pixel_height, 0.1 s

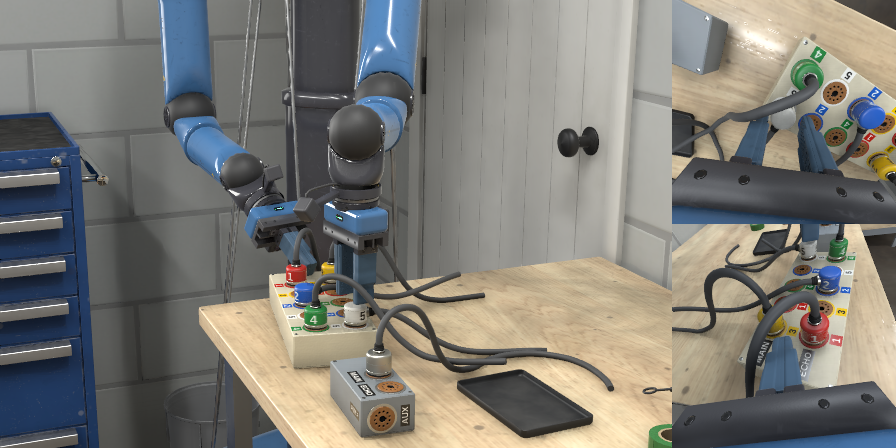R -48 538 1703, 50 50 -71, -81 -1 -58, 0. L 25 504 1479, -1 100 1, -50 -1 87, 36. Camera 608, 0 27 96, 100 0 0

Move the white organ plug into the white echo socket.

R305279043507499504501 L354294098500500500500
